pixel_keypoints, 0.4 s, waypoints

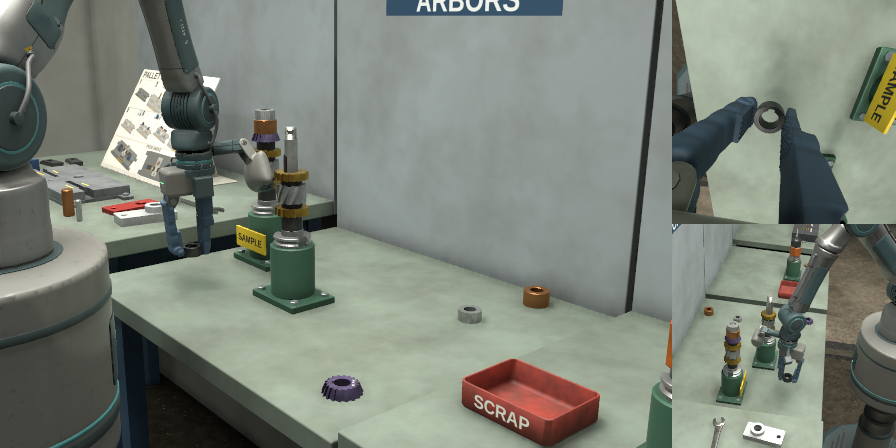R -242 40 1406, 2 96 28, 87 -16 47, 34. Base. Camera 473, 0 -97 -26

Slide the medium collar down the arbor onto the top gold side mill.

R363351462361456468369452461 B500500500
